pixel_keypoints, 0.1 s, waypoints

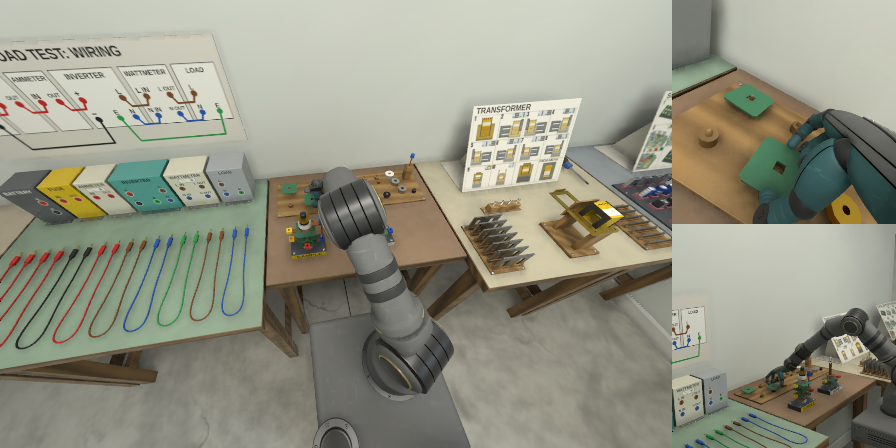R -89 -90 819, -39 61 69, -16 -78 60, 32, tips 13 9 93, 13 70 93, 5 38 53. Base. Head -10 52. Camera 613, 0 -61 -79

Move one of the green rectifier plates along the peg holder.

R486427511476470515474459503t500505500i500495500m500500500 B500500500
